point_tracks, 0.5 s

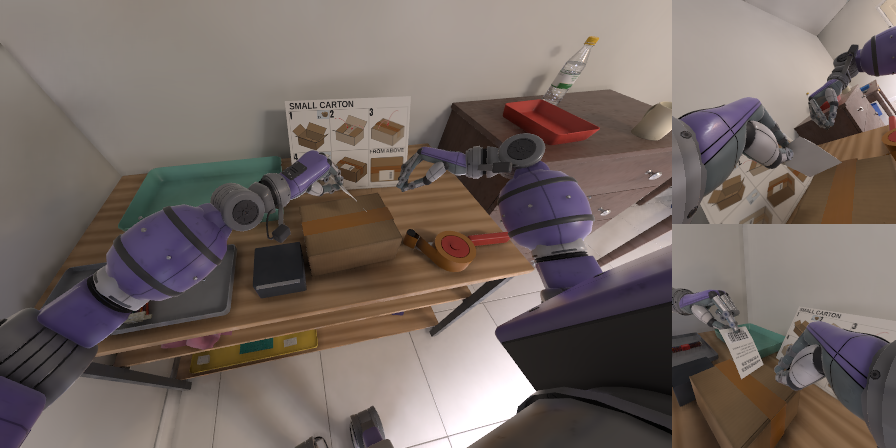R 164 -95 544, -63 59 51, -57 -79 22, 0, tips 15 41 124, 21 51 126, 4 49 125, -13 51 121. L 4 -92 504, 54 8 84, -50 83 24, 0, tips 15 -39 123, 17 -50 125, 6 -44 63, -10 -42 56. Base. Head -22 50. Camera 566, 0 -64 -77
0: (446.3, 146.2, 0.483)
1: (405.3, 187.0, 0.542)
2: (400.1, 180.8, 0.546)
3: (0.015, 0.041, 0.124)
4: (0.021, 0.051, 0.126)
5: (0.004, 0.049, 0.125)
6: (-0.013, 0.051, 0.121)
10: (301.1, 166.4, 0.403)
11: (334.4, 186.0, 0.506)
12: (338.9, 178.2, 0.502)
13: (0.015, -0.039, 0.123)
14: (0.017, -0.050, 0.125)
15: (0.006, -0.044, 0.063)
16: (-0.010, -0.042, 0.056)
base: (0.000, 0.000, 0.000)
head: (-0.384, 0.873)

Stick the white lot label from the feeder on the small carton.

0: (446.3, 146.2, 0.482)
1: (405.4, 187.1, 0.541)
2: (400.1, 180.9, 0.546)
3: (0.015, 0.044, 0.123)
4: (0.021, 0.048, 0.125)
5: (0.004, 0.049, 0.124)
10: (301.0, 162.5, 0.435)
11: (336.7, 180.4, 0.532)
12: (341.1, 173.1, 0.525)
13: (0.016, -0.045, 0.121)
14: (0.018, -0.045, 0.123)
15: (0.006, -0.045, 0.062)
16: (-0.010, -0.043, 0.055)
